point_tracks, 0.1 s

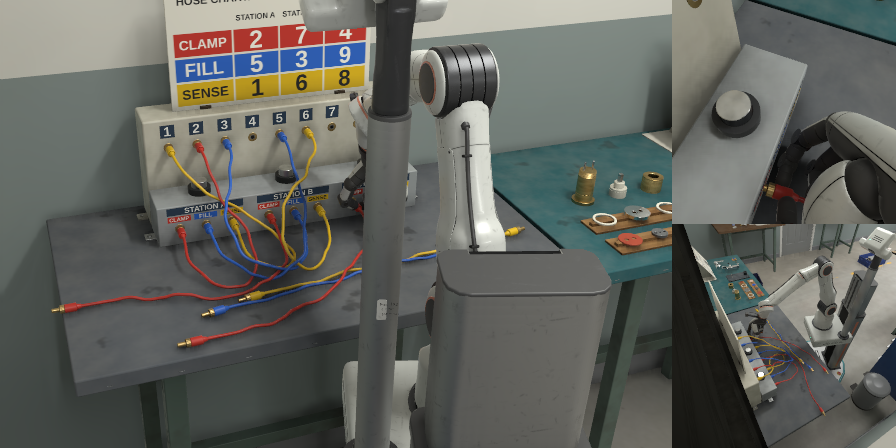R 39 -27 1893, -55 63 55, 82 29 49, 0, tips 21 54 152, 33 83 156, 9 64 89, -14 60 80, -31 59 72. Base. Camera 926, 2 -87 -49
0: (384.8, 173.9, 1.827)
1: (349.1, 209.2, 1.888)
2: (356.6, 211.9, 1.898)
3: (0.021, 0.054, 0.152)
4: (0.033, 0.083, 0.156)
5: (0.009, 0.064, 0.089)
6: (-0.014, 0.060, 0.080)
7: (-0.031, 0.059, 0.072)
base: (0.000, 0.000, 0.000)

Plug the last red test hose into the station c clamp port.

0: (381.4, 169.9, 1.833)
1: (345.7, 205.0, 1.894)
2: (353.2, 207.7, 1.904)
3: (0.027, 0.072, 0.144)
4: (0.030, 0.063, 0.145)
6: (-0.015, 0.060, 0.080)
